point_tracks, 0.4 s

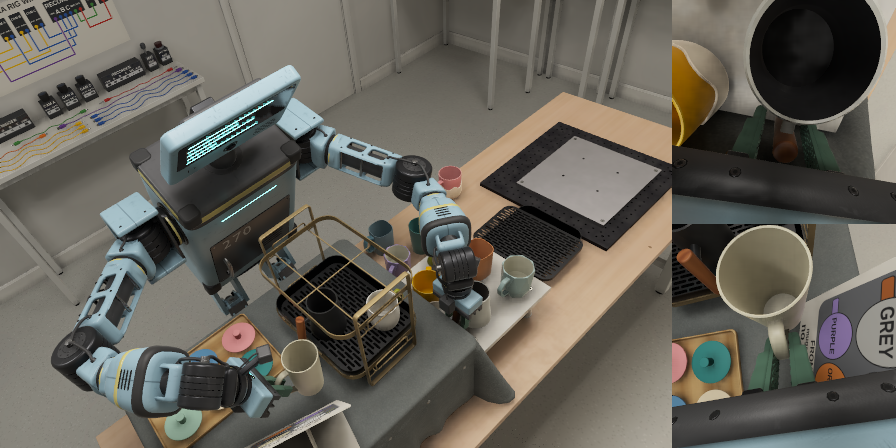R -105 319 977, 54 27 79, 66 44 -60, 12. L 298 234 1235, 16 70 69, 62 47 -63, 39. Base. Camera 1237, -16 -70 -69
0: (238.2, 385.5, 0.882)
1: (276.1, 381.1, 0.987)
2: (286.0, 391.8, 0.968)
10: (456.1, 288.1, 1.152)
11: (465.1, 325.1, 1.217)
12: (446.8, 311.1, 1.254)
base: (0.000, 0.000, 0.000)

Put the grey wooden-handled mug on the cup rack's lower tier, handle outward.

0: (238.2, 385.5, 0.882)
1: (277.9, 383.0, 0.983)
2: (284.1, 389.7, 0.971)
10: (456.1, 288.1, 1.153)
11: (459.0, 320.4, 1.229)
12: (452.7, 315.6, 1.242)
